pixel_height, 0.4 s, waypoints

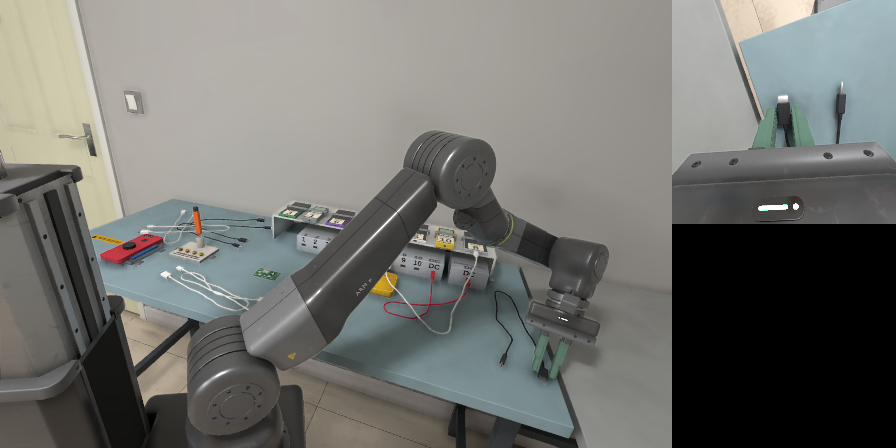R 439 489 468, -21 92 -33, -84 0 54, 18. Base. Camera 505, 2 40 92, 100 -5 0

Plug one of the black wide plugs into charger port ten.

R546362028500499500482 B500500500
